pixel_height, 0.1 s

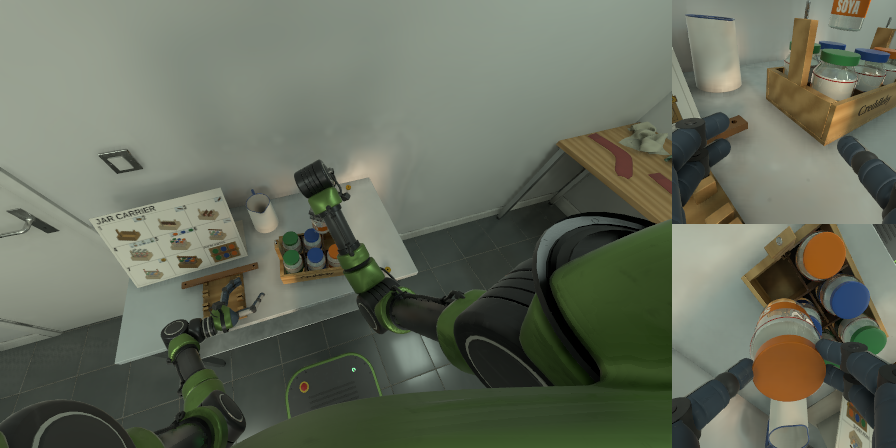R -46 652 499, -9 99 7, -36 3 -93, 47, tips 0 -30 144, 12 33 146, -12 36 147. L -306 845 287, 46 21 86, 88 0 -47, 86, tips 0 52 146, 12 -51 147, -12 -51 147. Base. Head -17 56. Camera 926, 0 83 56, 100 0 0

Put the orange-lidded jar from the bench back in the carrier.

R332212247497503502485t500532487i500471491m500468491 L248289082t500500500i500500500m500500500
